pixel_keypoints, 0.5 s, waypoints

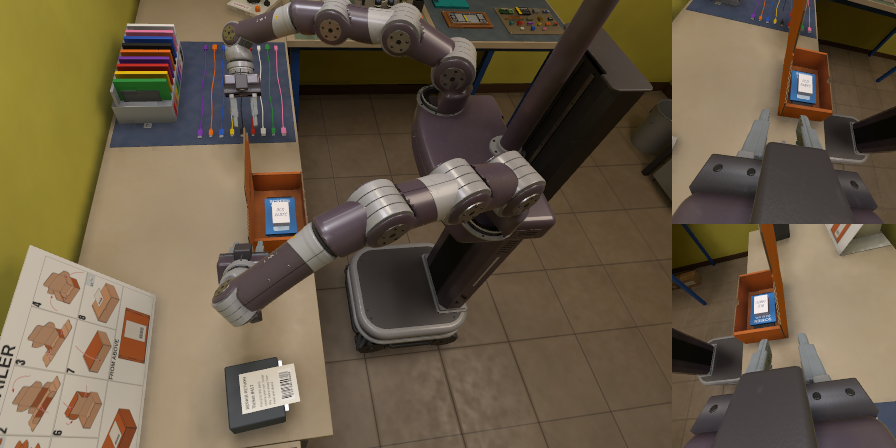R -243 -273 1085, 8 99 9, -98 9 -16, 40. L -189 55 872, -12 -33 94, 99 -4 11, 40. Base. Camera 1709, 10 -55 -83

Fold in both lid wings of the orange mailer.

R406310505423376506400379506 L410556564427522556401524556 B500500500
